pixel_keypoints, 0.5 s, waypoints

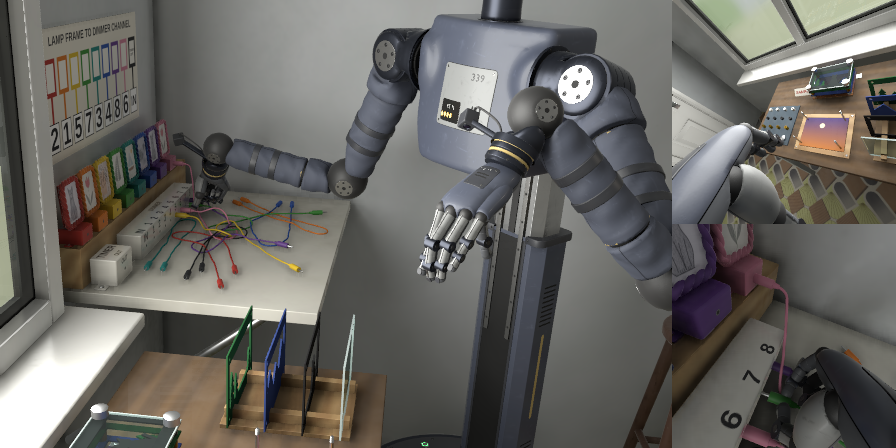R -355 -39 1923, -41 87 27, 12 -24 96, 0, tips 17 36 106, 19 57 108, 7 45 63, -10 43 56, -22 42 51. L 166 48 1030, -5 94 34, 79 -17 59, 96, tips 15 12 123, 21 -106 124, 4 -106 125, -13 -107 122, -28 -104 102. Base. Camera 646, 5 -94 -34

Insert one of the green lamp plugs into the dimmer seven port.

R375414499356478498360475502t502517490i503484490m500500500r500500500l501500500 L629425500
